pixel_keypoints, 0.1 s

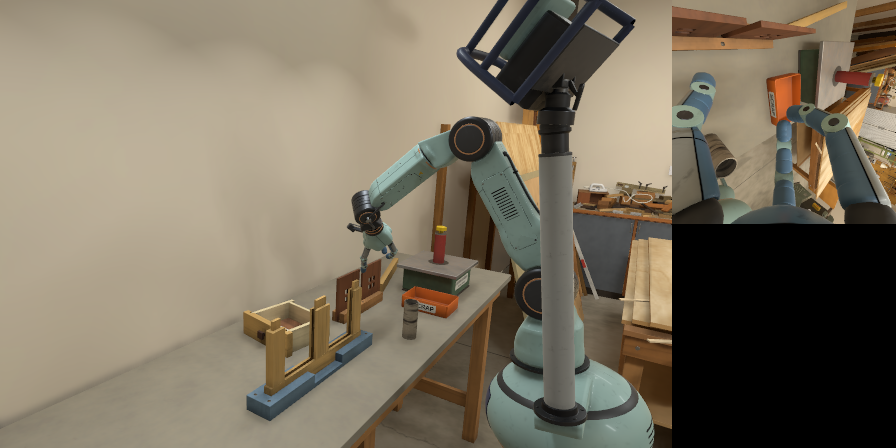R 155 97 1437, 29 56 77, 82 -57 11, 56, tips 0 -84 146, 11 6 146, -10 6 147. Base. Camera 617, 3 -98 -21

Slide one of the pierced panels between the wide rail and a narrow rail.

R537505534537542534556530524t500499500i500500500m500500500 B500500500
